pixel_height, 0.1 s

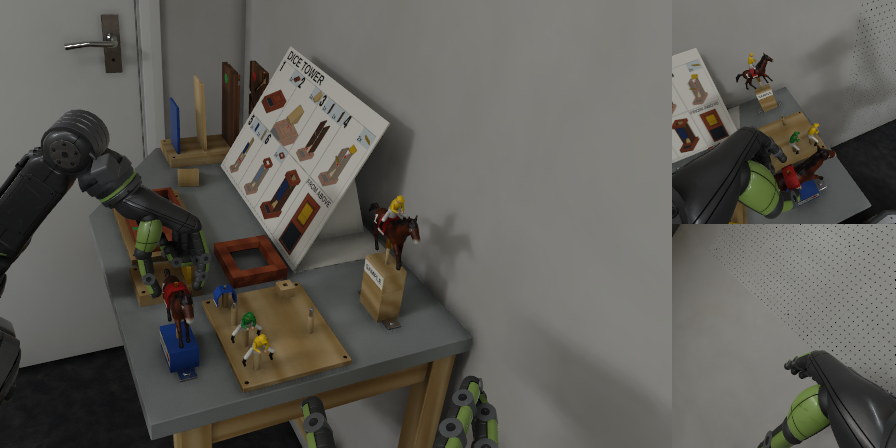R 73 346 334, 8 -14 99, 93 -34 -12, 96, tips 15 -12 123, 21 106 124, 4 106 125, -13 107 122, -28 104 102. L -164 536 707, 12 93 -34, -90 -4 -43, 25, tips 15 -20 125, 15 -75 126, 6 -43 74, -10 -40 66, -22 -40 59. Camera 655, 5 51 86, 100 -10 0

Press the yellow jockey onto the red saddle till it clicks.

R390404309500500500500 L178265142500501500495t500495500i500506500m500500500r500500500l501501501
